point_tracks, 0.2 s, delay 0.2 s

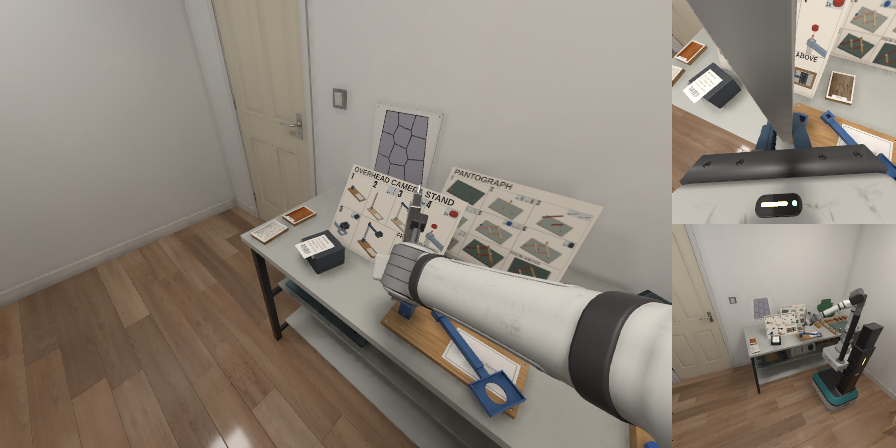R 142 102 550, 18 16 97, 97 15 -20, 20. Base. Head 42 36. Camera 635, 0 -81 -59
0: (404.8, 270.7, 0.433)
1: (390.8, 267.7, 0.554)
2: (409.2, 271.1, 0.546)
base: (0.000, 0.000, 0.000)
head: (0.731, 0.627)

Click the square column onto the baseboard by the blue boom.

0: (396.3, 275.6, 0.476)
1: (404.0, 276.0, 0.585)
2: (412.2, 280.2, 0.575)
head: (0.728, 0.626)
